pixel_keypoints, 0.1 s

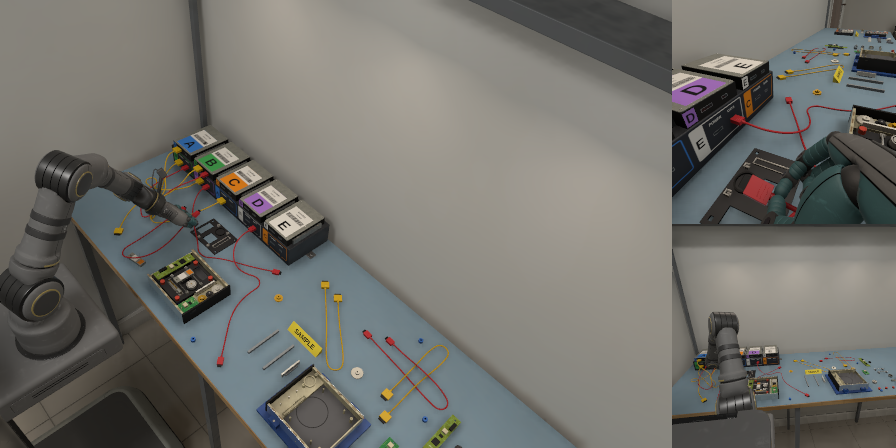R -415 -13 1535, 27 14 95, 71 64 -30, 0, tips 16 30 91, 17 42 92, 6 37 53. Base. Camera 1203, 10 -69 -72

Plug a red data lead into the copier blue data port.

R358479524366491523370496525t500509495i501492494m500500500 B500500500
